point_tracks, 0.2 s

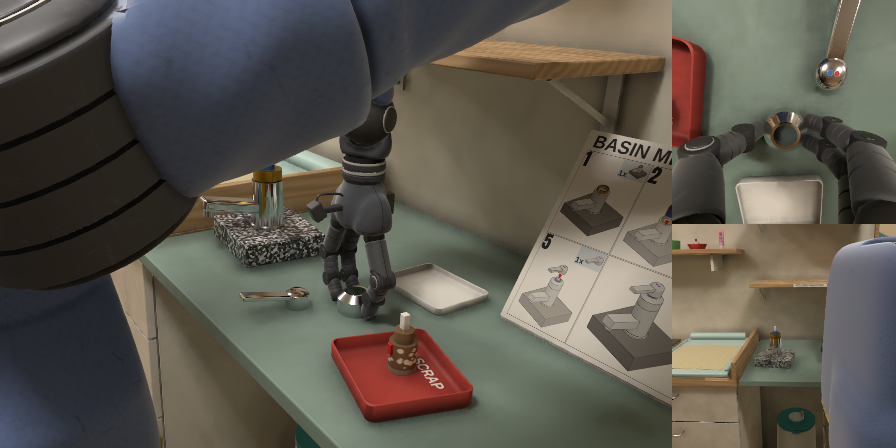R 31 104 945, -4 94 34, -47 -31 83, 48, tips 0 -36 176, 15 35 178, -15 35 178. Camera 439, 3 -94 -34
0: (360.3, 216.9, 0.904)
1: (367.8, 303.9, 0.916)
2: (345.0, 285.1, 0.973)
3: (0.000, -0.036, 0.176)
4: (0.015, 0.035, 0.178)
5: (-0.015, 0.035, 0.178)

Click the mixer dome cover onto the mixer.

0: (360.1, 217.7, 0.904)
1: (364.8, 302.3, 0.923)
2: (347.4, 288.0, 0.966)
3: (0.000, -0.009, 0.168)
4: (0.015, 0.014, 0.172)
5: (-0.015, 0.013, 0.172)
